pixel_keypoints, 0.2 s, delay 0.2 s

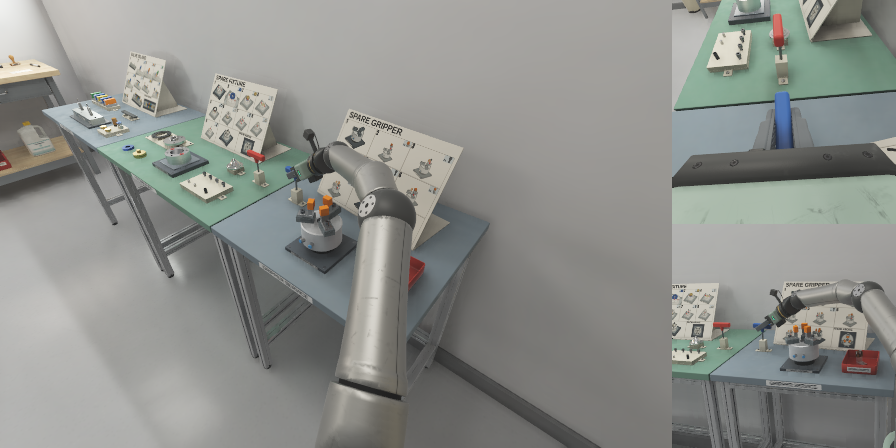R -138 -163 1028, -64 10 76, 65 -47 60, 17. Camera 607, 0 -79 -61

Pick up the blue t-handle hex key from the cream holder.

R478398482454414489458411479
